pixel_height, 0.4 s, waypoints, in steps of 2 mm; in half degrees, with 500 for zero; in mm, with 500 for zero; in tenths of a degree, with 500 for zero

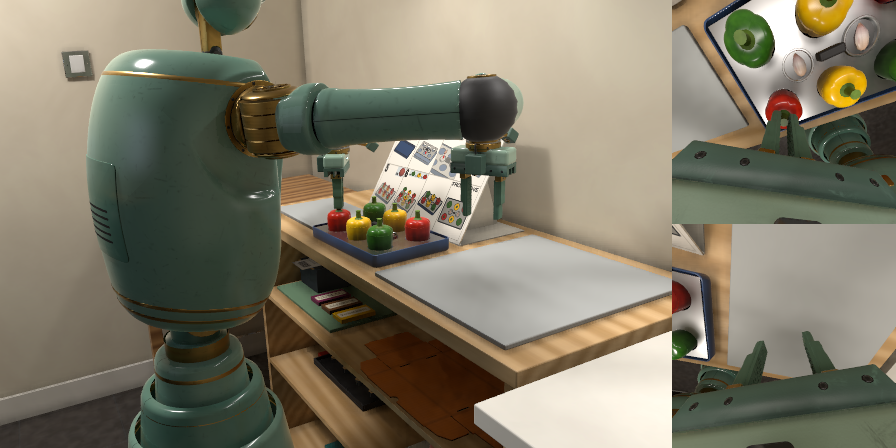R 259 312 1133, -1 100 0, 81 0 -58, 51. L -14 354 1431, -1 100 0, -14 0 -99, 11. Base. Camera 1244, -2 27 96, 100 6 0

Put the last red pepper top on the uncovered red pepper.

R481210466 L338202445500500500515 B500500500
